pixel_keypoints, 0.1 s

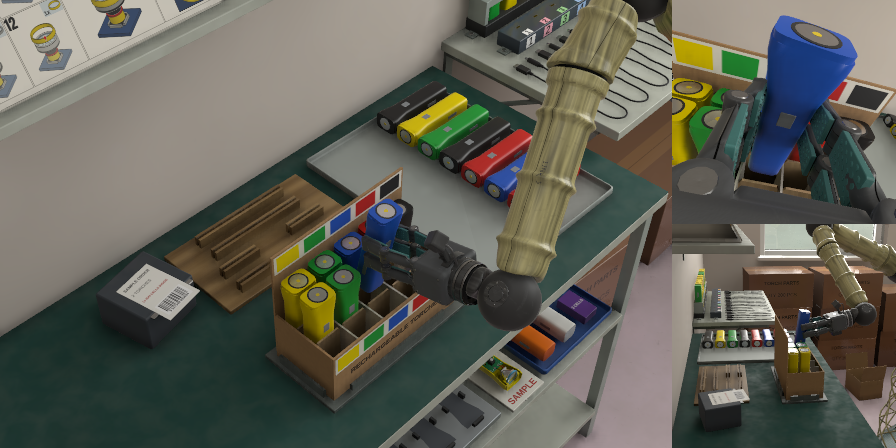R 74 33 1551, -71 -30 63, 69 -46 55, 39. Base. Camera 2108, -1 -72 -69

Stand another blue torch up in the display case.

R607577507534549508557524506 B500500500
